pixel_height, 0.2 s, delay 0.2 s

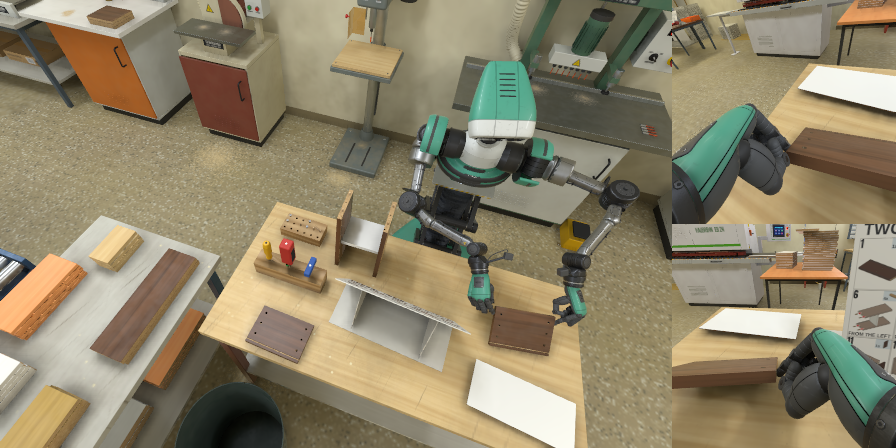R 586 1128 481, 48 75 -45, -51 -17 -84, 0, tips 21 44 80, 17 51 126, 6 44 74, -10 40 66, -22 39 60. L 797 1123 443, -39 88 -26, -42 8 90, 0, tips 21 -44 81, 17 -51 125, 6 -43 74, -10 -40 66, -22 -39 60. Base. Camera 1209, 2 80 60, 100 -3 0

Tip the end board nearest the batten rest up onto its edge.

R498312114499498499500t500500500i502491497m500500500r500500500l500500500 L559324116500502501500t500500500i502513495m500500500r500500500l500500500 B500500500
